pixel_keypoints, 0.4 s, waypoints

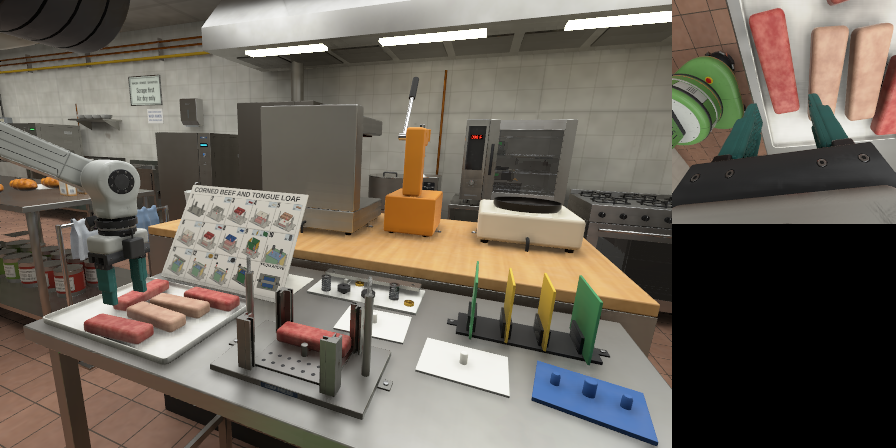R -424 136 696, -2 98 22, 32 -20 93, 56. Base. Camera 400, 3 -97 -22

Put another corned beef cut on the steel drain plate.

R270525515259622513295597519 B500500500
